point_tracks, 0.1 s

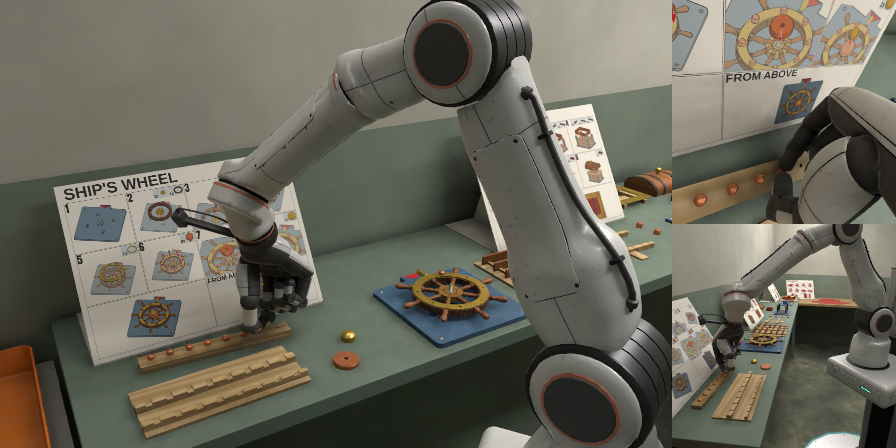R -130 186 1078, -7 98 16, 32 -13 94, 0, tips 24 53 155, 26 78 156, 9 63 90, -14 59 80, -31 59 73. Base. Camera 603, -1 -92 -38
0: (263.4, 263.3, 1.059)
1: (257.0, 332.8, 1.068)
2: (262.1, 329.4, 1.087)
3: (0.024, 0.053, 0.155)
4: (0.026, 0.078, 0.156)
5: (0.009, 0.063, 0.090)
6: (-0.014, 0.059, 0.080)
7: (-0.031, 0.059, 0.073)
base: (0.000, 0.000, 0.000)

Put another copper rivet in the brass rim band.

0: (266.2, 260.0, 1.066)
1: (257.0, 329.9, 1.067)
2: (262.0, 327.5, 1.086)
3: (0.025, 0.059, 0.152)
4: (0.027, 0.074, 0.154)
5: (0.009, 0.064, 0.089)
6: (-0.014, 0.061, 0.079)
7: (-0.030, 0.059, 0.072)
